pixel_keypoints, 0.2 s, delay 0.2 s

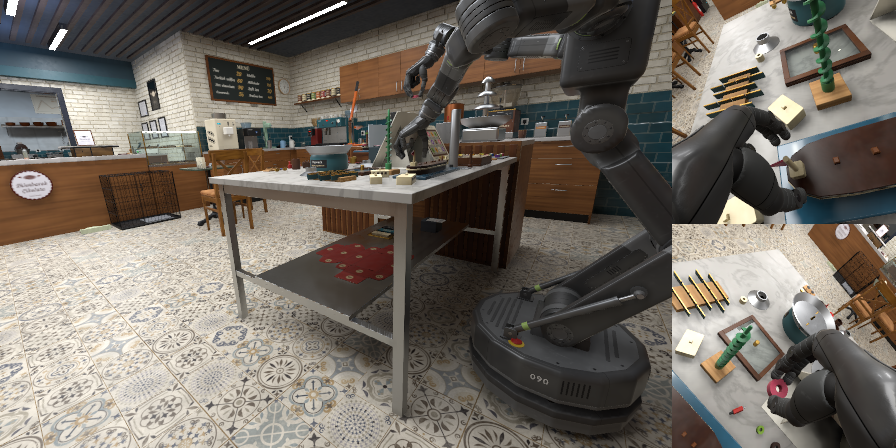R 320 -524 1160, 4 96 26, -93 -6 37, 17, tips 15 27 125, 24 58 126, 6 61 125, -10 43 56, -22 42 51. L 275 -249 1030, 17 87 46, 87 9 -49, 61, tips 15 -8 124, 24 -84 125, 6 -85 125, -10 -41 62, -22 -39 56. Base. Camera 934, -4 -96 -27

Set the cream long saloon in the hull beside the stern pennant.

R579256500580304502575306498t502512497i499493498m500495498r500500500l500500500 L573327452587383442559384447t500506500i500493500m500494500r500500503l501500503 B500500500
